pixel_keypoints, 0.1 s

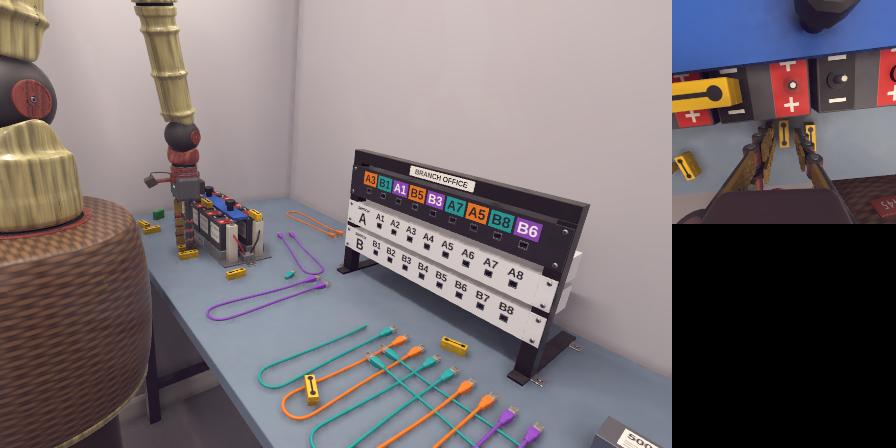R -402 43 1020, -9 94 33, 58 32 -75, 29. Base. Camera 440, 9 -94 -33

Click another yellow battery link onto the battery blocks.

R350462502349521502354531502 B500500500
